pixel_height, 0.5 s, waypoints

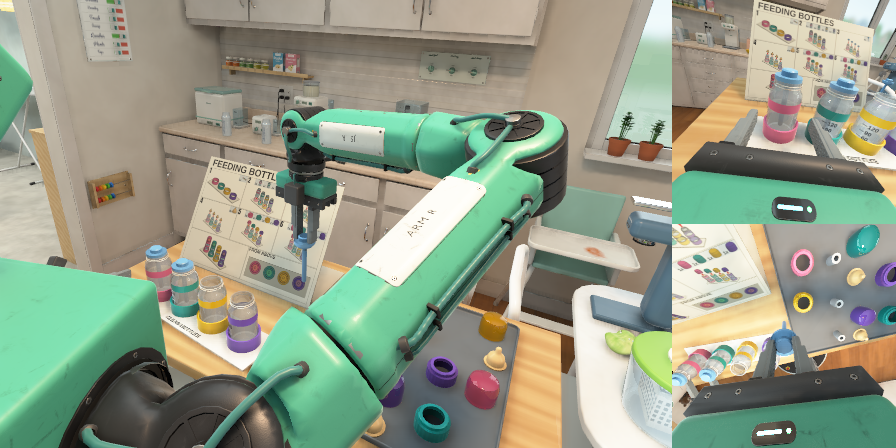R -40 352 705, 1 100 0, 83 -1 -56, 24. L -411 513 745, 55 9 83, 83 1 -56, 76. Base. Camera 585, 3 42 91, 100 -6 0

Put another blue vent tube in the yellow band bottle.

R208223247500500501495 L135281072 B500500500
